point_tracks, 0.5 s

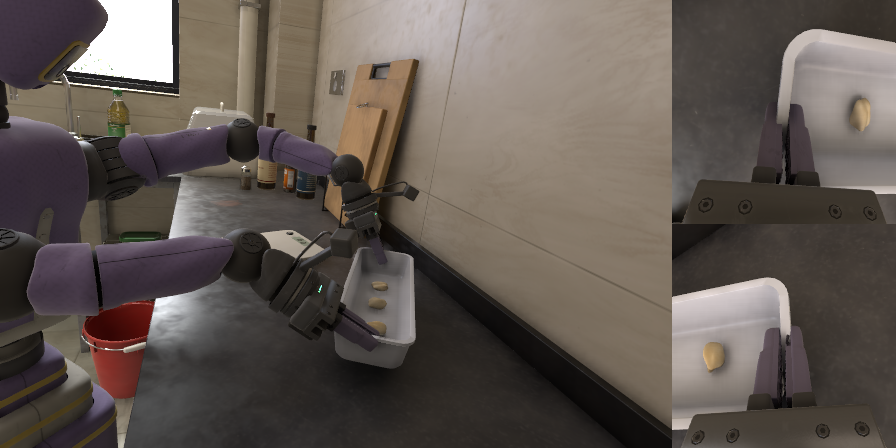R 38 138 473, 82 56 8, -18 39 -90, 3. L 88 64 754, 38 92 9, -16 17 -97, 3. Camera 342, 11 -95 -30
0: (284.4, 281.7, 0.464)
1: (367.4, 330.1, 0.483)
2: (365.3, 342.4, 0.463)
10: (357.6, 198.5, 0.743)
11: (380.3, 257.4, 0.743)
12: (380.8, 254.4, 0.765)

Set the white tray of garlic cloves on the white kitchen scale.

0: (261.9, 261.0, 0.496)
1: (339.3, 300.2, 0.534)
2: (339.0, 311.7, 0.511)
10: (318.8, 185.0, 0.787)
11: (342.3, 239.6, 0.794)
12: (342.2, 236.8, 0.819)
